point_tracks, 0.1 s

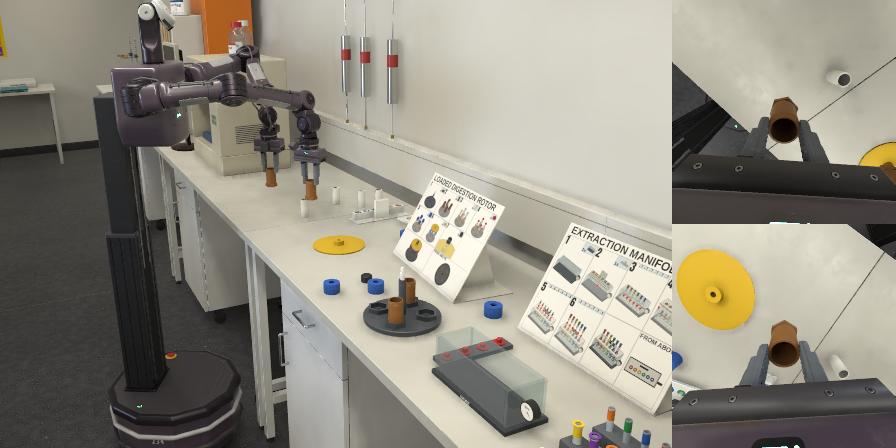R -90 -155 2379, 2 95 32, -84 -16 51, 37. L -252 -212 2558, 2 95 33, 93 10 -34, 36. Base. Camera 810, -2 -95 -32
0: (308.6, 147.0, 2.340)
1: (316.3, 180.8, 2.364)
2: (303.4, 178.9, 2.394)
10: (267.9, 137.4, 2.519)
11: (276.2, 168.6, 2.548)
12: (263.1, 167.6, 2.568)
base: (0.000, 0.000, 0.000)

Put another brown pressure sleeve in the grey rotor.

0: (308.4, 146.7, 2.343)
1: (311.9, 179.9, 2.376)
2: (307.3, 179.2, 2.386)
10: (267.7, 137.2, 2.521)
11: (274.9, 168.3, 2.552)
12: (264.1, 167.5, 2.568)
base: (0.001, -0.008, 0.000)
